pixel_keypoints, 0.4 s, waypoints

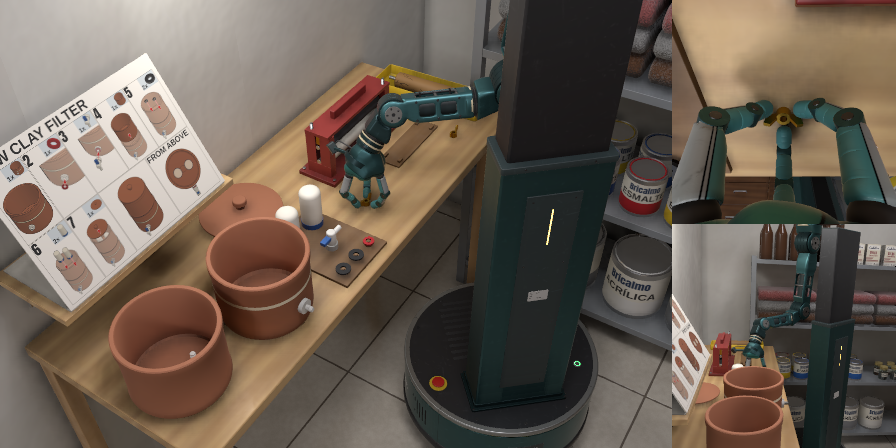R 72 -57 1857, 5 73 68, 91 -32 28, 27, tips 0 -23 151, 18 10 151, -19 11 151. Base. Camera 2021, -6 -73 -68

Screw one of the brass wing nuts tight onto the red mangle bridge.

R528403500521466500537459499t500504501i498499501m503498501 B500500500
